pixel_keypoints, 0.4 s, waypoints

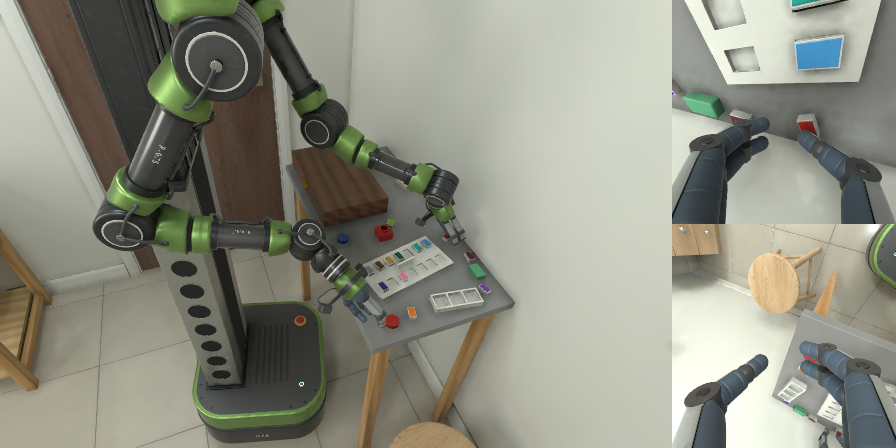R 83 211 927, 46 73 51, -57 -19 80, 34, tips 0 -26 145, 12 25 146, -12 25 146. L 350 35 1237, 45 71 54, -28 -46 84, 30, tips 0 24 145, 12 -24 147, -12 -24 147. Base. Camera 1700, 2 -73 -68

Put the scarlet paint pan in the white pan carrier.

R512586500544646497527630503t500501500i500500500m500500500 L593469510601506512611520506t500502502i500500500m500500500 B500500500
